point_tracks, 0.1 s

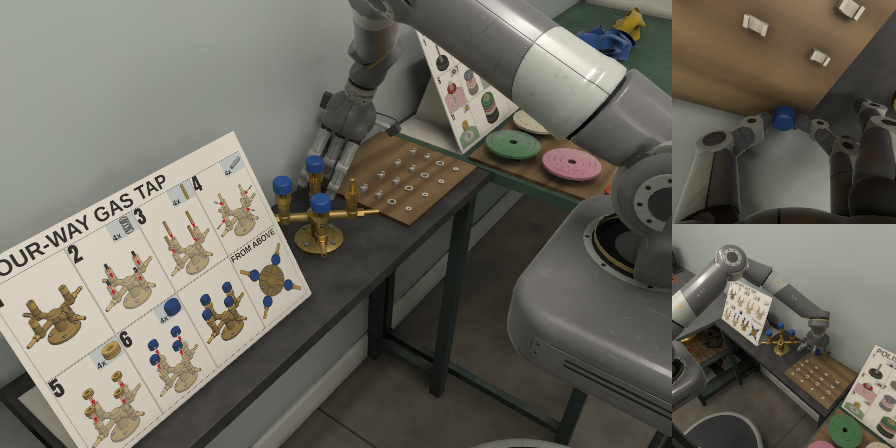R -9 -124 1292, -29 71 64, -31 56 -77, 29, tips 0 -28 176, 30 98 175, 0 24 178, -30 96 176. Base. Camera 727, 0 -79 -61
0: (348.4, 117.7, 1.215)
1: (334.5, 158.8, 1.310)
2: (327.3, 169.9, 1.273)
3: (0.000, -0.028, 0.176)
4: (0.030, 0.098, 0.175)
5: (0.000, 0.024, 0.178)
6: (-0.030, 0.096, 0.176)
base: (0.000, 0.000, 0.000)

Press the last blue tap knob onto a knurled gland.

0: (350.0, 112.6, 1.213)
1: (334.9, 155.8, 1.303)
2: (329.8, 163.5, 1.276)
3: (0.000, -0.022, 0.174)
4: (0.030, 0.097, 0.176)
5: (0.000, 0.019, 0.176)
6: (-0.030, 0.097, 0.176)
